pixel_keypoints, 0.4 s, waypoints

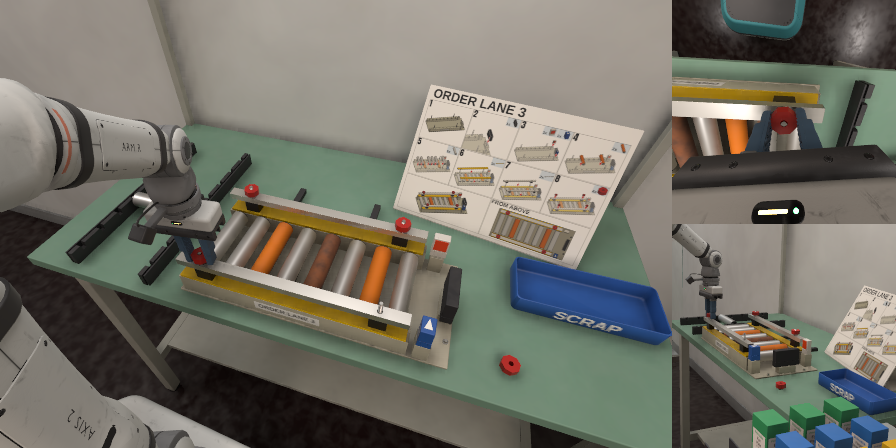R -247 57 661, -1 71 71, -99 -13 11, 29. Base. Camera 616, 1 -71 -71

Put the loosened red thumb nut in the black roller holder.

R346473499380551494349540504 B500500500
